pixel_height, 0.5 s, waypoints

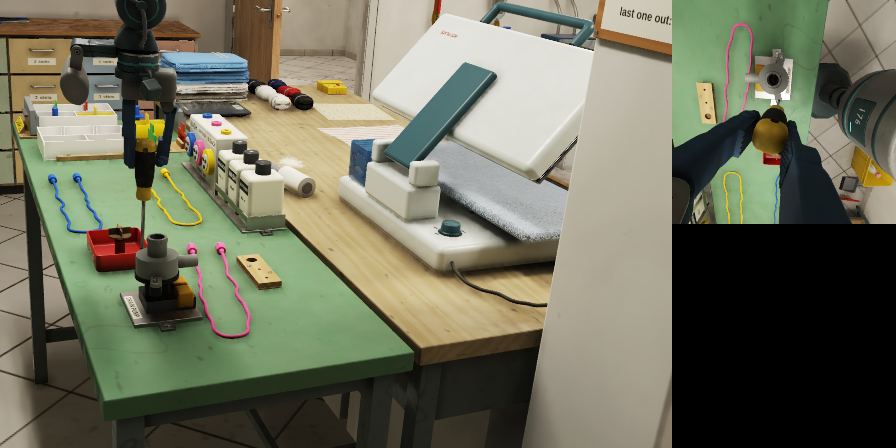R -295 395 1309, -3 100 0, -98 -3 -20, 31. Base. Camera 640, 3 35 94, 100 -8 0

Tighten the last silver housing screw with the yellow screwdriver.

R139159241501628500469 B500500500
